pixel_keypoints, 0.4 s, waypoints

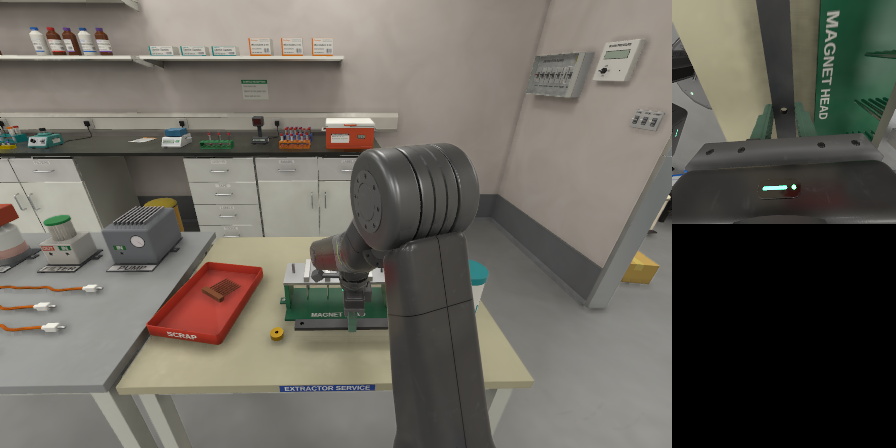R 41 254 760, 0 89 45, -2 -45 89, 30. Camera 625, 0 -89 -46

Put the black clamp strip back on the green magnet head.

R515526451513591472513584437
